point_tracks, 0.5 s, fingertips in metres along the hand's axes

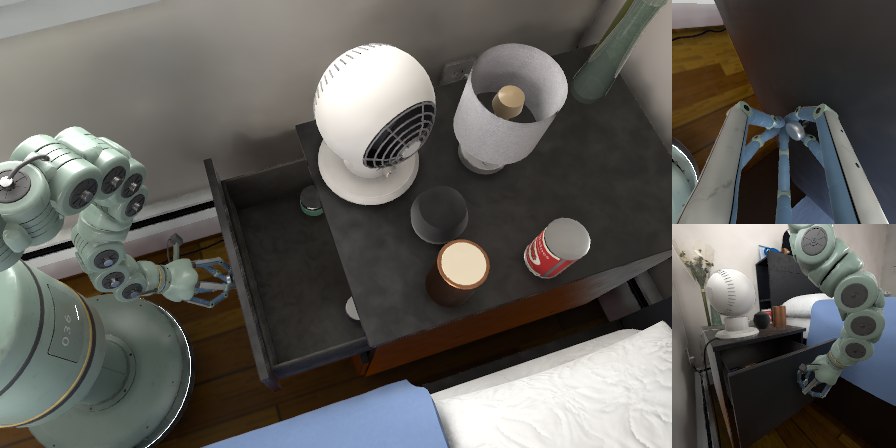R -253 141 1309, 58 12 81, 52 71 -48, 0, tips 0 -6 187, 7 -2 188, 5 7 190, -1 1 186, -7 -2 187. Camera 1373, 0 -37 -93
0: (190.3, 279.7, 1.212)
1: (228.1, 278.4, 1.314)
2: (231.6, 284.7, 1.304)
3 thumb: (0.000, -0.006, 0.187)
4 index: (0.007, -0.002, 0.188)
5 middle: (0.005, 0.007, 0.190)
6 ring: (-0.001, 0.001, 0.186)
7 little: (-0.007, -0.002, 0.187)

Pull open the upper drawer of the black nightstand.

0: (188.1, 280.2, 1.211)
1: (226.1, 278.9, 1.313)
2: (229.7, 285.2, 1.303)
3 thumb: (0.000, 0.001, 0.184)
4 index: (-0.008, 0.002, 0.181)
5 middle: (-0.007, -0.009, 0.181)
6 ring: (0.005, -0.007, 0.181)
7 little: (0.004, 0.001, 0.181)
